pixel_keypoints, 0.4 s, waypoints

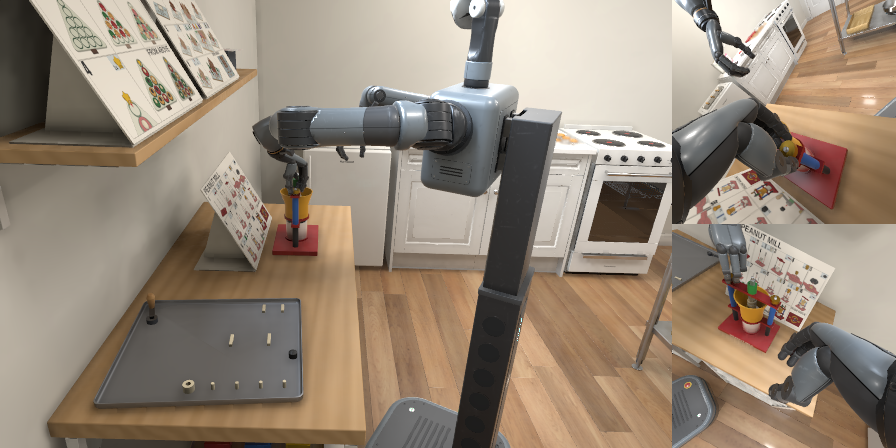R 64 -249 1754, 18 97 13, -98 18 4, 40, tips 17 18 124, 26 75 125, 6 75 124, -15 75 121. L -128 -115 1544, -3 92 40, -62 29 -73, 24, tips 17 -23 124, 25 -64 126, 6 -63 125, -13 -40 67. Base. Camera 739, 3 -92 -40

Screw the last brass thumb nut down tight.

R511347500523394500509398500t500500500i500500500m500500500r500500500 L459390500456446505462443495t503466488i498520493m500515492r500500496 B500500500
